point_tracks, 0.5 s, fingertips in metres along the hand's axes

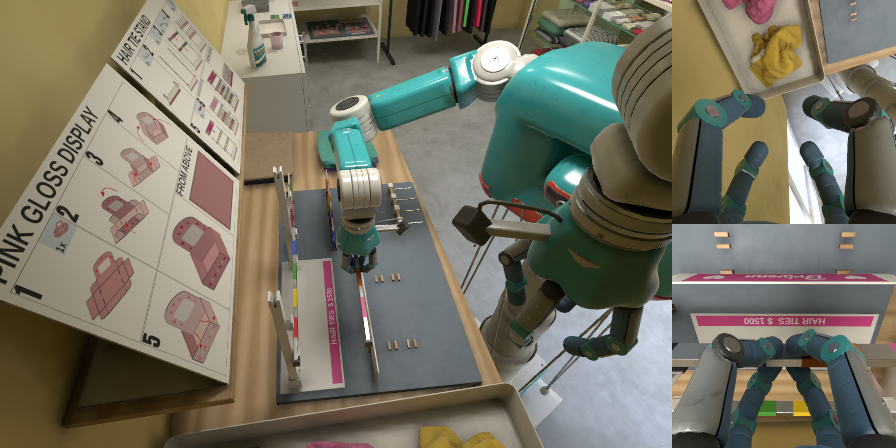R 45 86 810, 3 69 73, -64 57 -52, 8, tips 0 -10 121, 11 0 122, 0 11 122, -11 0 122. L 187 84 341, 3 69 72, -56 -58 58, 42, tips 0 28 123, 28 0 123, 0 -28 123, -28 0 123. Base. Camera 861, -3 -69 -72
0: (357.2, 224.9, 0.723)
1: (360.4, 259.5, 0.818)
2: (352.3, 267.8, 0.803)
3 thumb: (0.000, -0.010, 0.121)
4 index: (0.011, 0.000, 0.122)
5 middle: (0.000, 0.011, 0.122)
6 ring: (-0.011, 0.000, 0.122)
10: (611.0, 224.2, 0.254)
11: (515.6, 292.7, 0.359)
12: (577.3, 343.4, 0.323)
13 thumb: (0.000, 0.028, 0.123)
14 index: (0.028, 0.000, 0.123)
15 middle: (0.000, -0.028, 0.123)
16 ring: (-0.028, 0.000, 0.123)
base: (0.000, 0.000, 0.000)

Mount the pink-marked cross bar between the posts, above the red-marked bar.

0: (317.7, 191.6, 0.654)
1: (324.7, 235.1, 0.746)
2: (317.9, 241.2, 0.736)
3 thumb: (0.000, 0.011, 0.105)
4 index: (-0.022, 0.001, 0.093)
5 middle: (0.000, -0.021, 0.094)
6 ring: (0.021, 0.001, 0.094)
10: (611.3, 224.2, 0.254)
11: (515.7, 292.7, 0.359)
12: (577.3, 343.4, 0.323)
14 index: (0.029, 0.000, 0.123)
15 middle: (0.000, -0.029, 0.123)
16 ring: (-0.029, 0.000, 0.123)
